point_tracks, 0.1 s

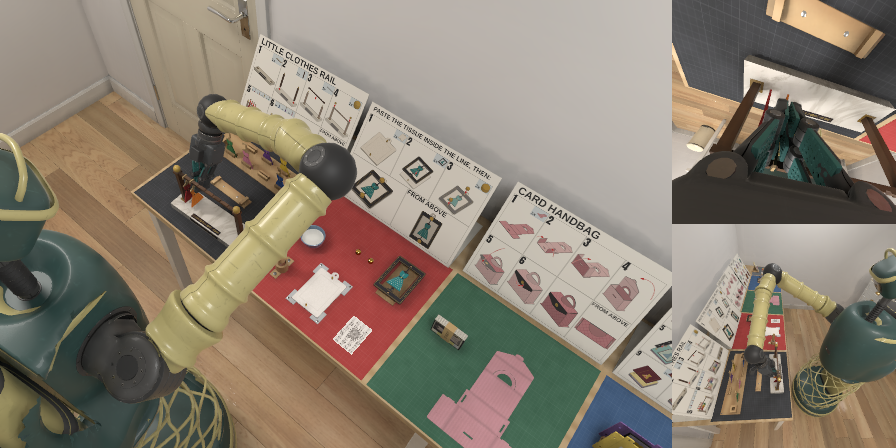R -384 -113 1520, -29 78 55, 80 51 -31, 2. Base. Camera 1310, 4 -57 -82
0: (206.5, 146.7, 1.455)
1: (196.8, 181.2, 1.524)
2: (202.5, 185.1, 1.517)
base: (0.000, 0.000, 0.000)

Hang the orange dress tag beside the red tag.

0: (206.4, 146.7, 1.455)
1: (194.8, 179.9, 1.526)
2: (204.5, 186.5, 1.515)
